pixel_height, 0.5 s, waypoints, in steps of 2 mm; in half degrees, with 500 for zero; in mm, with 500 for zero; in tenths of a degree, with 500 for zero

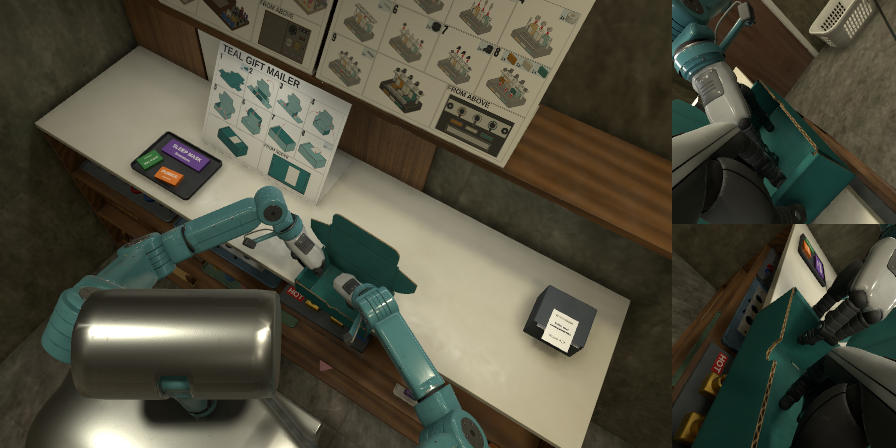R 89 1128 493, 19 97 15, -61 0 80, 33, tips 15 13 124, 15 78 125, 6 43 74. L -12 1100 560, 6 99 13, -81 -3 59, 3, tips 16 -37 123, 15 -65 125, 7 -44 67. Base. Camera 1945, 4 85 53, 100 -5 0

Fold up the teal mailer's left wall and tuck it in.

R351300404499500500501t504500501i500499500m500500500 L308266422484499477497t502485494i504525490m500500499
